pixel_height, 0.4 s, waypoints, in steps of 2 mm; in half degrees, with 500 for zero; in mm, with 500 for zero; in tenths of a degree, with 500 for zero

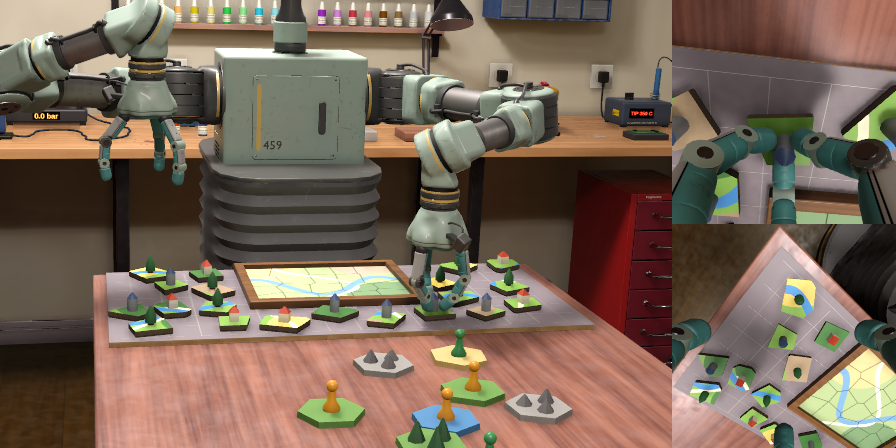R -296 347 1800, 0 100 0, 92 0 39, 117, tips 0 -67 147, 57 33 147, -57 33 147. L 170 514 1671, 0 100 0, -67 0 -75, 14, tips 0 15 146, 13 -8 147, -13 -8 147. Base. Camera 1299, 1 23 97, 100 -3 0

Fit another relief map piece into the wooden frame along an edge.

R148189459500461500471t500511500i485491500m515491500 L430286404500497500486t500493496i491506495m510506494 B500500500
